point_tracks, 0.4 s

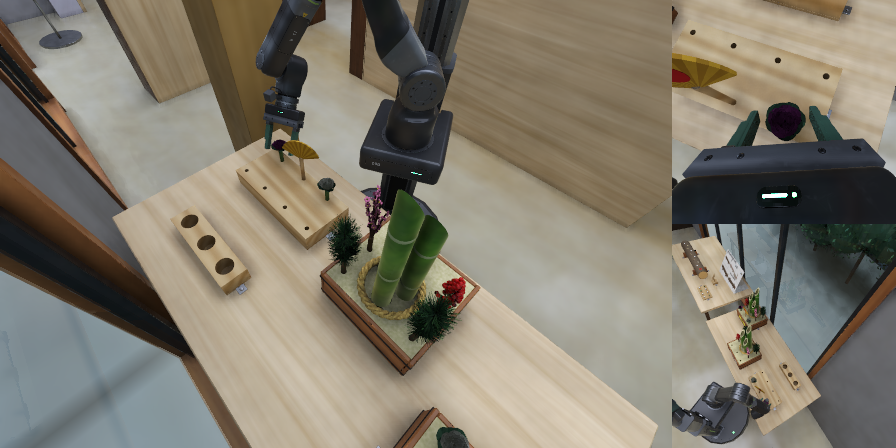R -174 -234 928, -22 91 36, -93 -31 22, 72. Camera 736, 0 -58 -82
0: (284.6, 106.7, 0.884)
1: (291.8, 151.1, 0.918)
2: (265.6, 143.6, 0.938)

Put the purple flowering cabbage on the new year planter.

0: (284.7, 106.7, 0.884)
1: (286.9, 149.7, 0.921)
2: (270.4, 145.0, 0.934)
